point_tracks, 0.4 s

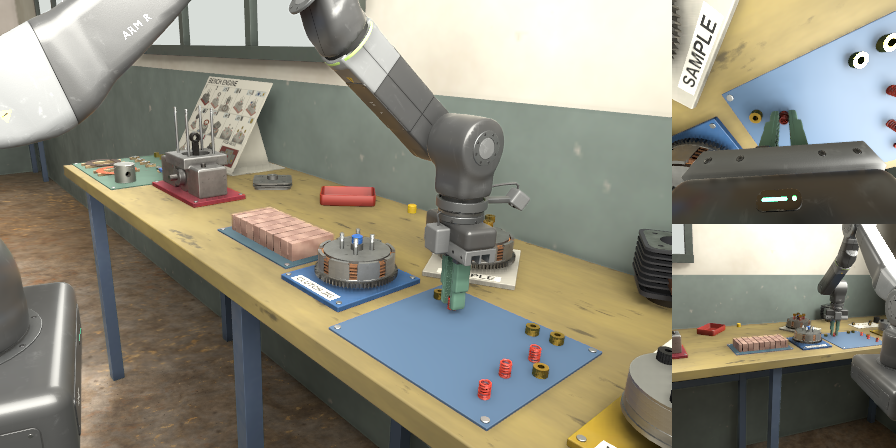R 170 107 781, -2 95 31, 34 29 -89, 13. Base. Camera 360, 2 -95 -31
0: (459.2, 217.7, 0.744)
1: (446.1, 291.9, 0.796)
2: (458.2, 301.4, 0.766)
base: (0.000, 0.000, 0.000)

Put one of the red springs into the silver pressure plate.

0: (437.4, 180.1, 0.756)
1: (427.2, 255.9, 0.807)
2: (435.6, 263.2, 0.779)
